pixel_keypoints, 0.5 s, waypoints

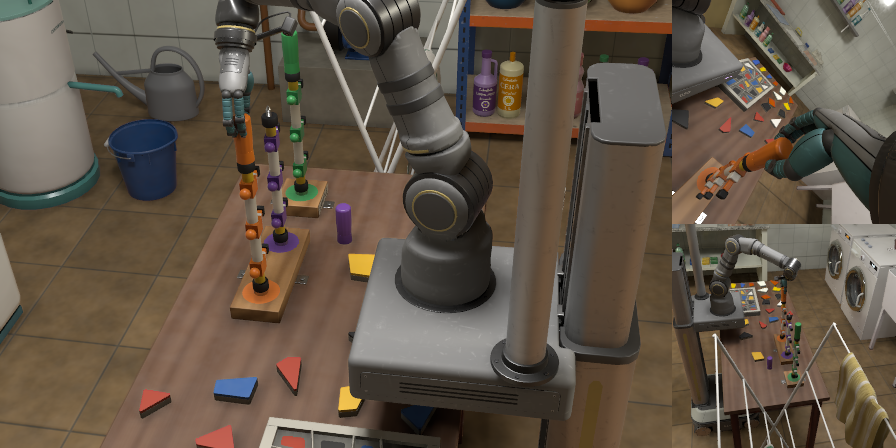R -147 -155 1440, 4 81 58, -20 58 -79, 26, tips 13 20 104, 20 58 105, 6 58 106. Base. Camera 1069, -4 -81 -58

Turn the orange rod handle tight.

R397245500411345494400355507t505539482i497479493m499479491 B500500500
